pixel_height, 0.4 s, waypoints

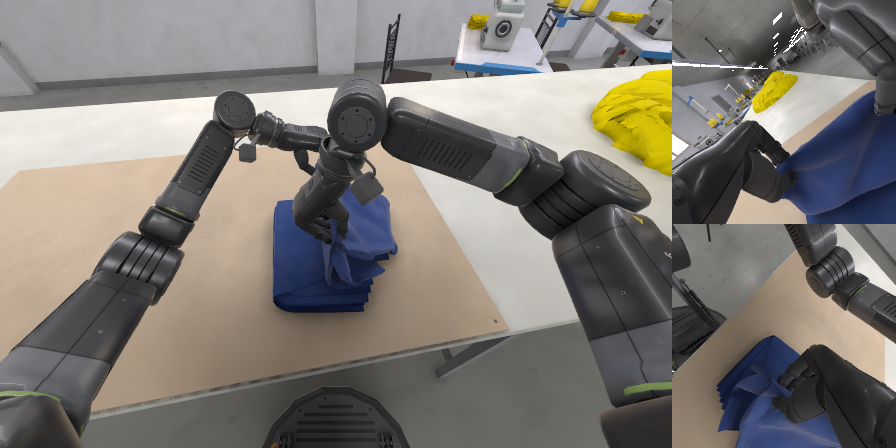R -7 364 278, 32 95 4, -94 32 -14, 4, tips 14 30 125, 21 48 125, 2 48 126, -12 47 121, -27 49 110. L -18 366 463, 37 93 5, -92 38 -14, 3, tips 17 -30 123, 21 -48 125, 5 -46 125, -12 -45 120, -28 -49 109. Base. Head 0 45. Camera 525, 0 76 65, 100 0 0

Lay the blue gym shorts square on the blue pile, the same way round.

R302256105502500491496t505538484i497482491m503490495r501497498l500500500 L305192103501500491497t501470488i497518491m500508496r501502499l500500500 B500500500
